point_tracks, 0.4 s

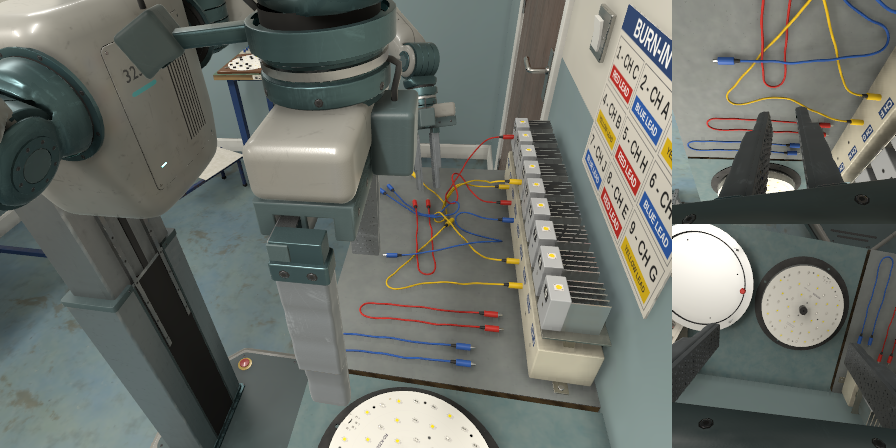R 11 58 322, 9 78 62, 21 -63 75, 128. L 203 -89 946, 12 98 19, 99 -12 0, 25. Base. Camera 720, -9 -78 -62
0: (334.9, 162.5, 0.247)
1: (327.3, 392.1, 0.267)
2: (365.5, 236.7, 0.378)
10: (422.7, 127.1, 0.924)
11: (437.3, 181.3, 0.946)
12: (417.0, 183.8, 0.946)
base: (0.000, 0.000, 0.000)

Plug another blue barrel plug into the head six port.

0: (334.1, 161.9, 0.247)
1: (326.7, 391.5, 0.267)
2: (365.0, 236.3, 0.378)
10: (422.5, 153.3, 0.923)
11: (417.2, 209.3, 0.949)
12: (400.1, 202.7, 0.974)
